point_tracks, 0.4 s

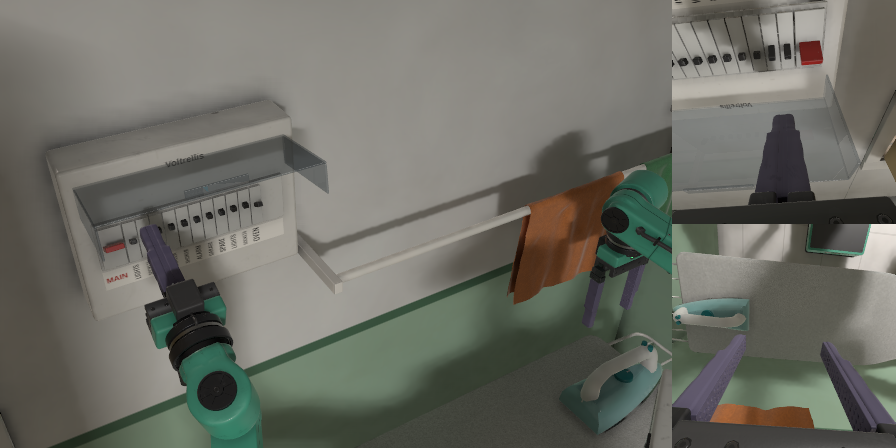R 464 147 1172, 1 83 56, -87 28 -40, 80. L -223 16 829, -47 -74 49, -87 28 -40, 0. Camera 2100, -1 -83 -56
0: (622.5, 252.5, 1.105)
1: (627.3, 299.6, 1.192)
2: (585.7, 319.2, 1.152)
10: (185.9, 315.8, 0.770)
11: (142.0, 238.3, 0.825)
12: (158.3, 233.5, 0.833)

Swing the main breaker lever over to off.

0: (622.9, 252.6, 1.105)
1: (627.6, 299.7, 1.192)
2: (585.9, 319.2, 1.152)
10: (143.5, 315.3, 0.797)
11: (103.7, 240.3, 0.852)
12: (119.8, 235.6, 0.860)
